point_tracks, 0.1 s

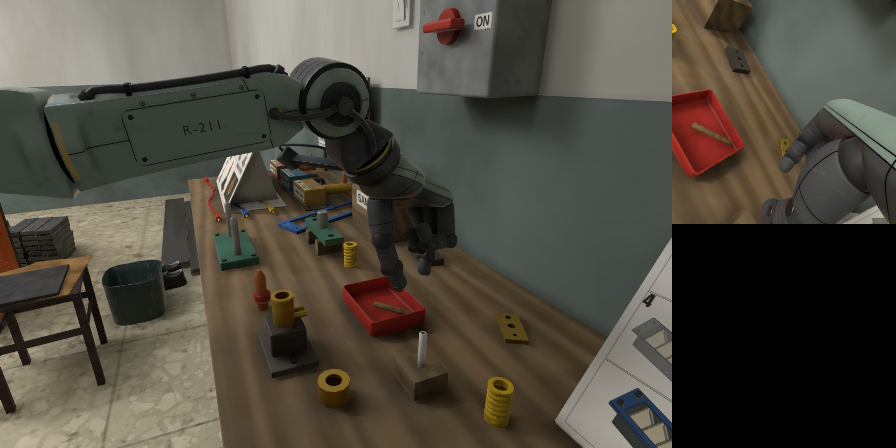R 102 62 542, 15 96 23, 73 -27 63, 20, tips 19 28 148, 20 84 150, 8 52 88, -13 48 80. Camera 396, -3 -94 -35
0: (400.8, 181.3, 0.514)
1: (401.5, 274.1, 0.529)
2: (419.6, 264.0, 0.554)
3: (0.019, 0.028, 0.148)
4: (0.020, 0.084, 0.150)
5: (0.008, 0.052, 0.088)
6: (-0.013, 0.048, 0.080)

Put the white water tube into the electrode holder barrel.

0: (421.0, 201.5, 0.473)
1: (411.6, 298.8, 0.497)
2: (431.9, 287.8, 0.520)
5: (0.008, 0.052, 0.089)
6: (-0.013, 0.048, 0.079)
